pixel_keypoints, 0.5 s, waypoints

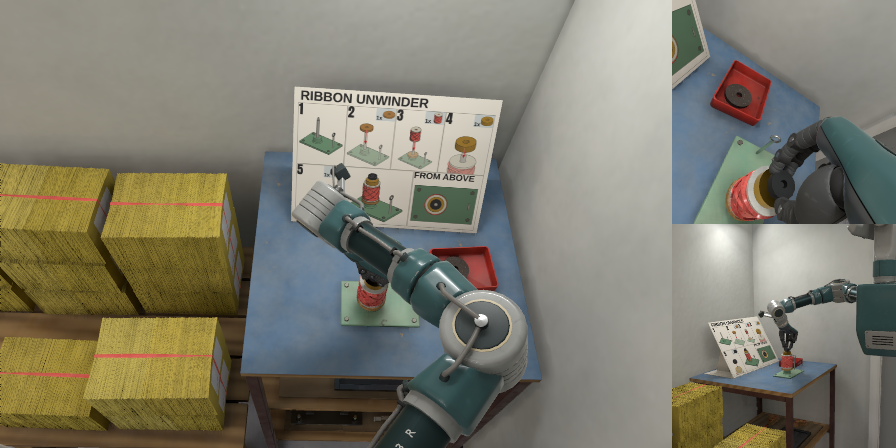R 75 87 989, -4 55 84, 99 13 -4, 18, tips 4 29 123, 25 59 125, 7 66 125, -10 43 56, -22 42 51. Base. Camera 1821, 4 -56 -83

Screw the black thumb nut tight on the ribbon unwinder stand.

R548520498528568498551573497t499498500i500501500m499501500r499500500l501500501 B500500500
